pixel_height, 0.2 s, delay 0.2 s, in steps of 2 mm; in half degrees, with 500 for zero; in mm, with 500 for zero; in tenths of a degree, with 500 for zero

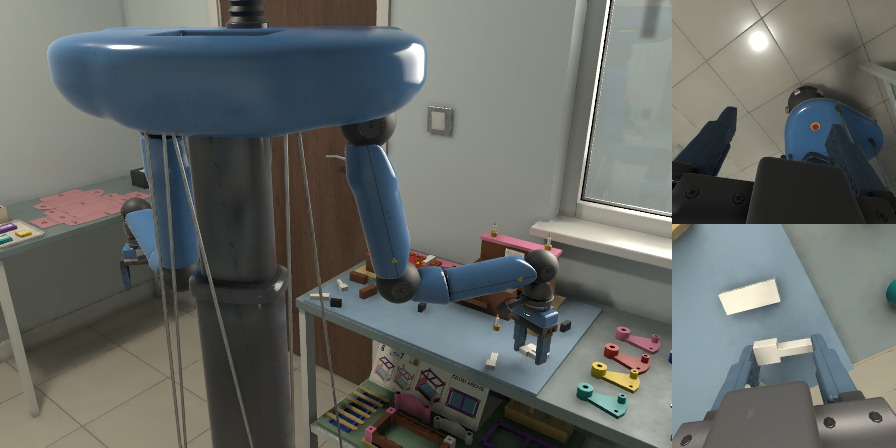R 448 783 1157, 1 100 0, 50 0 -87, 55. L -548 754 1468, 0 100 0, 99 0 13, 94. Base. Camera 1563, 0 37 93, 100 1 0

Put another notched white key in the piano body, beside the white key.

R504314413501527499492 L146283405 B500500500
